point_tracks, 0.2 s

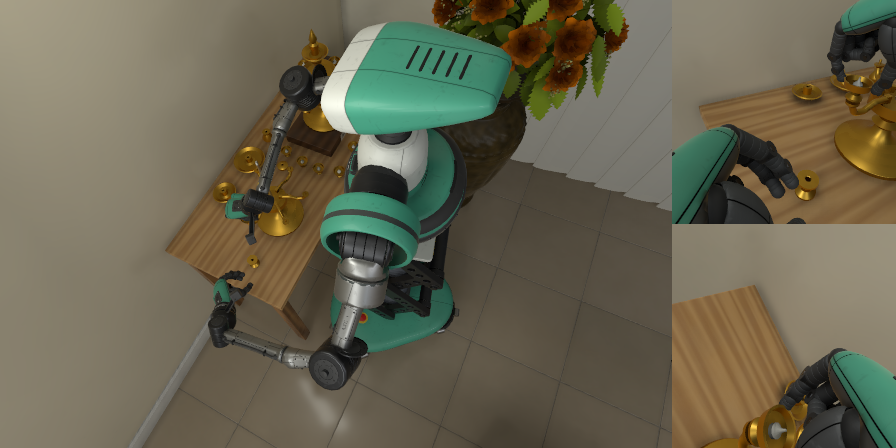R -282 -20 1294, 14 17 98, -99 -7 15, 24, tips 15 19 124, 15 72 125, 6 45 64, -10 42 57, -22 41 52. L -278 173 1245, 47 -15 87, 76 58 -31, 24, tips 14 -27 124, 24 -66 125, 7 -66 125, -10 -40 66, -22 -40 60. Base. Camera 2022, -9 -44 -89
0: (230.8, 208.8, 1.177)
1: (252.1, 217.0, 1.291)
2: (238.8, 216.1, 1.297)
3: (0.015, 0.019, 0.124)
4: (0.015, 0.072, 0.125)
5: (0.006, 0.045, 0.064)
6: (-0.010, 0.042, 0.057)
7: (-0.022, 0.041, 0.052)
10: (214.9, 292.0, 1.141)
11: (248.5, 284.6, 1.239)
12: (238.6, 275.7, 1.252)
13: (0.014, -0.027, 0.124)
14: (0.024, -0.066, 0.125)
15: (0.007, -0.066, 0.125)
16: (-0.010, -0.040, 0.066)
17: (-0.022, -0.040, 0.060)
base: (0.000, 0.000, 0.000)

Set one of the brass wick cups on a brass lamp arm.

0: (231.3, 209.9, 1.182)
1: (250.1, 217.8, 1.297)
2: (241.4, 217.2, 1.301)
3: (0.015, 0.027, 0.123)
4: (0.016, 0.065, 0.124)
6: (-0.011, 0.042, 0.057)
7: (-0.021, 0.040, 0.053)
10: (214.9, 292.2, 1.141)
11: (248.6, 284.8, 1.239)
12: (238.6, 275.8, 1.252)
14: (0.024, -0.067, 0.125)
